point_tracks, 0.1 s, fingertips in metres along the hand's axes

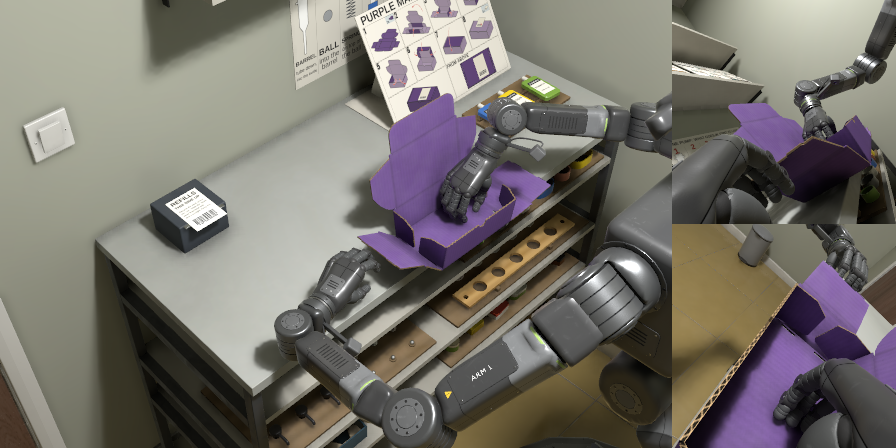R 285 -25 1857, 0 71 70, -74 47 -48, 28, tips 15 24 123, 21 66 124, 4 68 125, -12 70 122, -27 72 109. L 65 106 1689, 47 0 88, -33 93 18, 28, tips 15 -26 124, 21 -68 126, 4 -69 125, -12 -69 121, -27 -72 109. Base. Camera 2177, -3 -73 -68
0: (473.9, 168.8, 1.773)
1: (475.2, 206.0, 1.868)
2: (460.4, 216.5, 1.845)
3 thumb: (0.015, 0.024, 0.123)
4 index: (0.021, 0.066, 0.124)
5 middle: (0.004, 0.068, 0.125)
6 ring: (-0.012, 0.070, 0.122)
7 little: (-0.027, 0.072, 0.109)
10: (339.8, 281.1, 1.583)
11: (364.1, 288.5, 1.693)
12: (372.3, 266.0, 1.685)
13 thumb: (0.015, -0.026, 0.124)
14 index: (0.021, -0.068, 0.126)
15 middle: (0.004, -0.069, 0.125)
16 ring: (-0.012, -0.069, 0.121)
17 little: (-0.027, -0.072, 0.109)
base: (0.000, 0.000, 0.000)

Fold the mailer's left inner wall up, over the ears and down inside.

0: (474.2, 174.0, 1.783)
1: (473.1, 212.9, 1.874)
2: (462.8, 220.1, 1.857)
3 thumb: (0.015, 0.029, 0.123)
4 index: (0.021, 0.067, 0.124)
6 ring: (-0.013, 0.071, 0.122)
7 little: (-0.027, 0.073, 0.109)
10: (347.7, 274.4, 1.595)
11: (370.9, 283.7, 1.705)
12: (380.0, 259.3, 1.696)
13 thumb: (0.015, -0.023, 0.124)
14 index: (0.021, -0.071, 0.126)
15 middle: (0.004, -0.071, 0.125)
16 ring: (-0.012, -0.071, 0.121)
17 little: (-0.027, -0.074, 0.109)
